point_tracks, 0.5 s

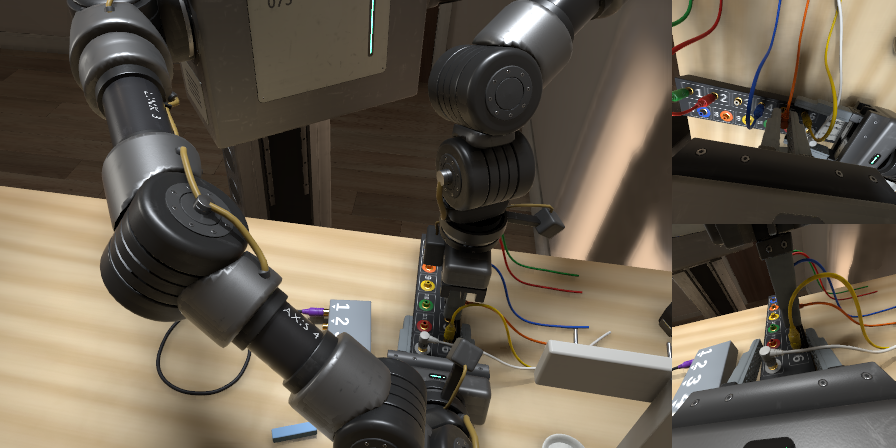R 125 134 669, 18 -45 87, 98 12 -14, 60. L 146 98 665, 1 73 68, -19 67 -72, 11. Base. Camera 586, 0 -73 -68
0: (433.4, 402.1, 0.564)
1: (403.3, 325.7, 0.675)
2: (467.8, 335.3, 0.664)
10: (468.1, 232.6, 0.584)
11: (452.1, 312.1, 0.654)
12: (452.9, 292.9, 0.676)
base: (0.000, 0.000, 0.000)

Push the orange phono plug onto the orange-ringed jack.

0: (432.9, 404.1, 0.567)
1: (407.0, 328.0, 0.676)
2: (463.3, 336.4, 0.666)
10: (476.5, 161.2, 0.539)
11: (457.2, 250.9, 0.614)
12: (460.1, 238.9, 0.628)
